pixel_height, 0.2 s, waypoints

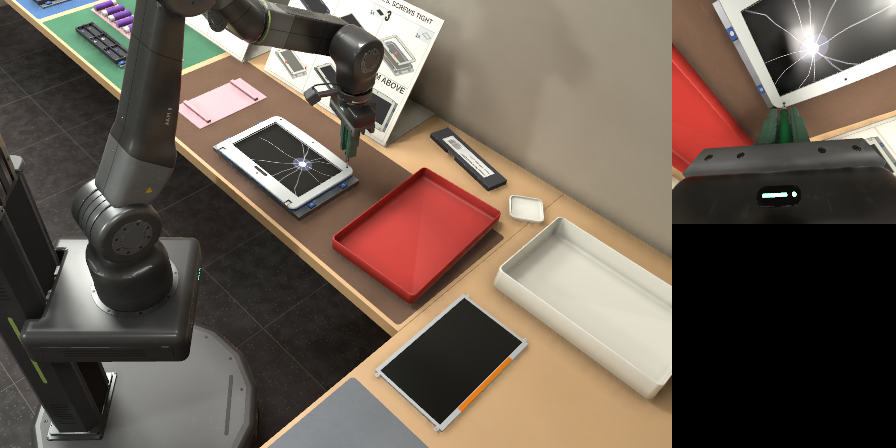R 71 819 1007, -1 100 0, -43 0 90, 17. Base. Camera 900, 4 72 69, 100 -5 0

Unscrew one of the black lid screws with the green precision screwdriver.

R347146084500578500491 B500500500
